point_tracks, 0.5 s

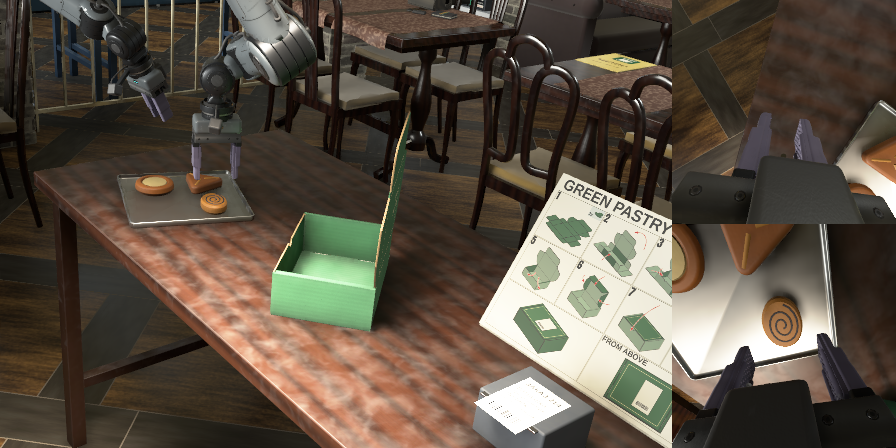R -255 -110 1761, -9 90 42, 96 -4 28, 69. L -418 -268 1995, 24 70 68, 70 36 -62, 28. Base. Camera 1545, 9 -90 -43
0: (216.1, 116.7, 1.710)
1: (193.5, 171.4, 1.748)
2: (235.4, 170.5, 1.773)
10: (140.9, 70.2, 1.914)
11: (166.5, 114.1, 1.980)
12: (155.0, 108.5, 2.010)
base: (0.000, 0.000, 0.000)

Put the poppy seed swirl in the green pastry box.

0: (214.4, 117.9, 1.718)
1: (192.0, 172.2, 1.756)
2: (233.7, 171.3, 1.781)
10: (141.0, 70.3, 1.914)
11: (166.6, 114.2, 1.980)
12: (155.1, 108.6, 2.010)
